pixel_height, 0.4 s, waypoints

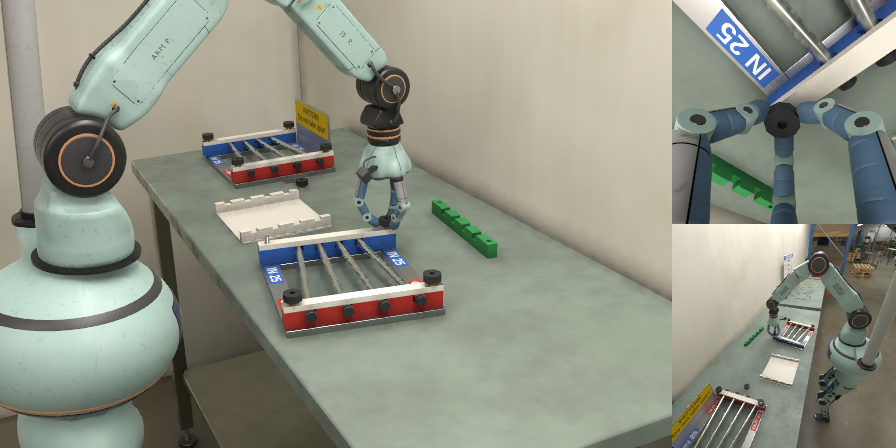R 72 558 1428, 1 100 0, -55 1 84, 22, tips 0 -22 145, 16 10 145, -14 8 145. Base. Camera 623, -1 37 93, 100 4 0

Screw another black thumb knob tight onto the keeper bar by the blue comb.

R385219065501608500485t500511495i486490492m514491492 B500500500
